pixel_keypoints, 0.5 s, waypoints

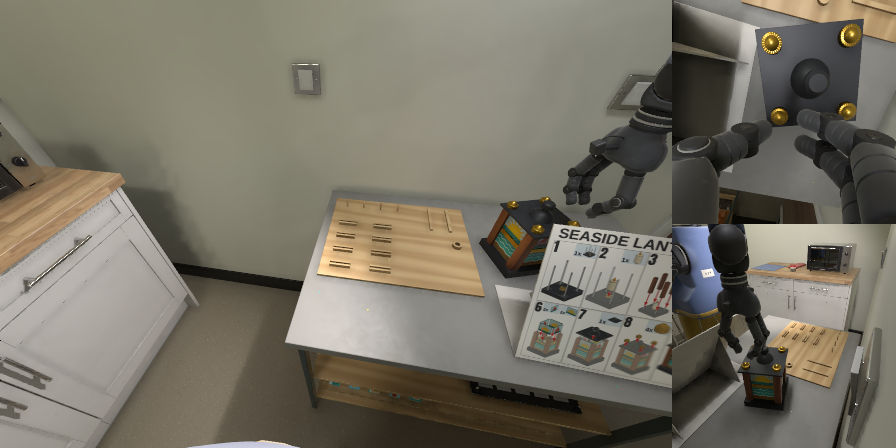R 580 -48 605, 1 74 68, 1 -68 74, 25, tips 0 -24 176, 15 23 178, -15 23 178. Base. Camera 611, -1 -74 -68

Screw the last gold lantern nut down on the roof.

R784378502760457511734446493t500500500i500500500m500500500 B500500500
